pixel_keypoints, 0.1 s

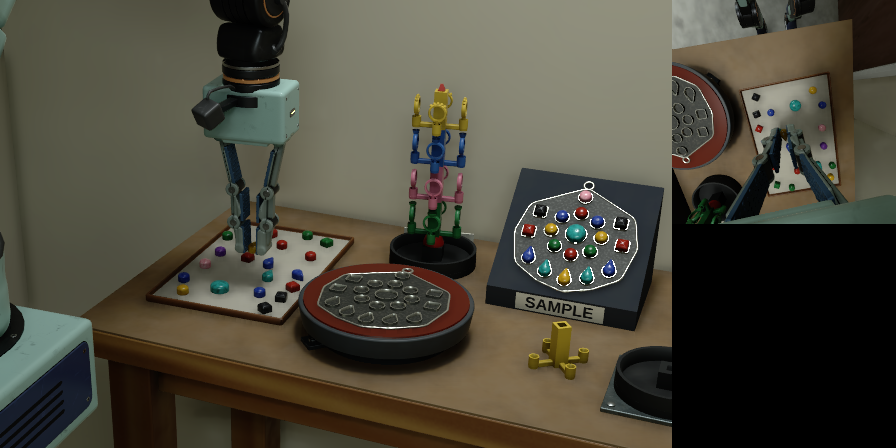R -96 12 1306, -1 93 38, -96 -11 24, 12. Base. Camera 575, 2 -93 -38

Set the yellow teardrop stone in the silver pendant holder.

R441359464453514466430509465 B500500500
